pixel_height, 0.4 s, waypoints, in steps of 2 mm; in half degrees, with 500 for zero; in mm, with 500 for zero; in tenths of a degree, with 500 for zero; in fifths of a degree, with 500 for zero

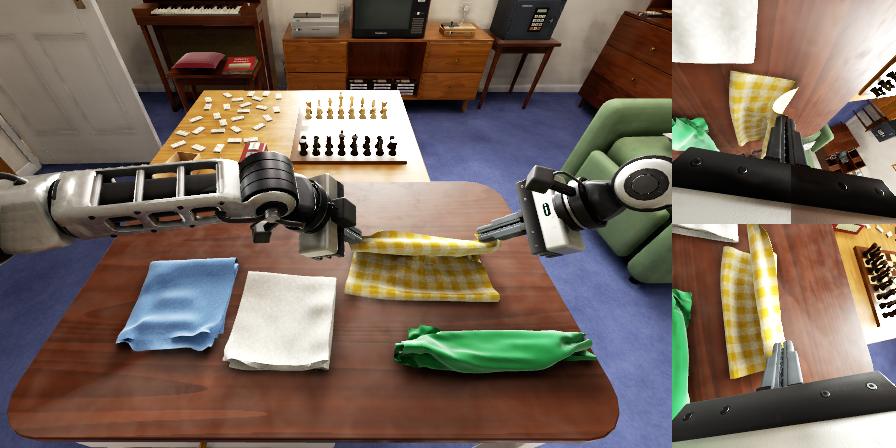R 255 380 349, -50 79 35, 0 -41 91, 2. L 29 380 345, 50 79 35, 0 -41 91, 2. Base. Head 0 46. Camera 1276, 0 72 70, 100 0 0

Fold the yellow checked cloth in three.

R480214451494500500502 L352216451493500500502 B500500500
